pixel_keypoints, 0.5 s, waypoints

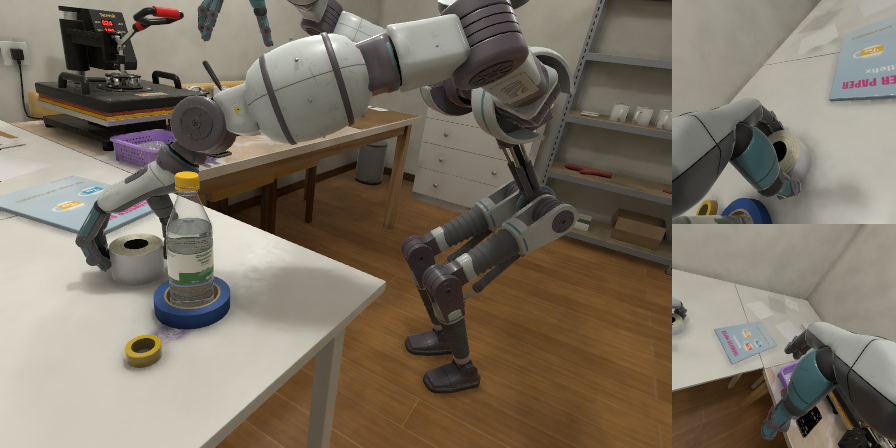R -233 -444 994, -10 91 41, -97 -1 -23, 119, tips 21 -14 152, 30 130 154, 6 130 155. L -338 49 714, -10 90 42, 93 -7 37, 76, tips 22 -10 153, 30 -106 155, 6 -106 154. Camera 410, 10 -91 -41

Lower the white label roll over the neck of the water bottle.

R402138500 L293425486327523483275530491t501481499i500514499m500507500
